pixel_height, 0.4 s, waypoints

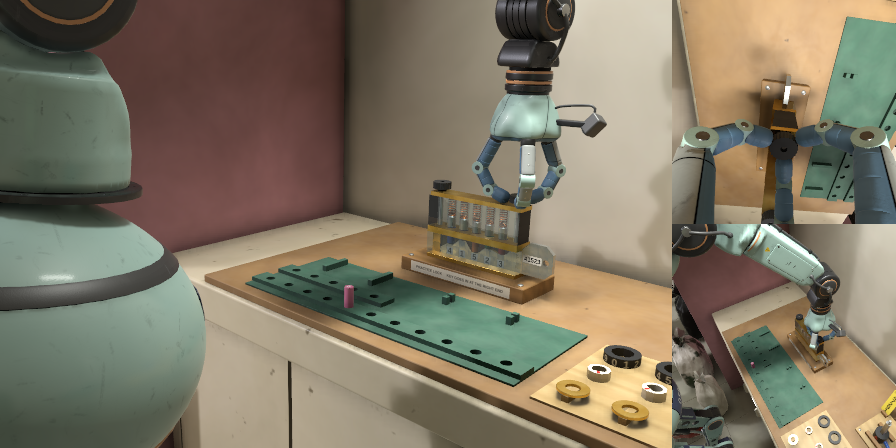R 249 218 916, -1 100 0, -92 -1 -38, 27, tips 0 -21 132, 19 11 133, -19 11 133. Base. Camera 341, 0 26 97, 100 -1 0

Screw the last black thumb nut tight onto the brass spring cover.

R517204123500546500493t500501499i496497498m507496499 B500500500
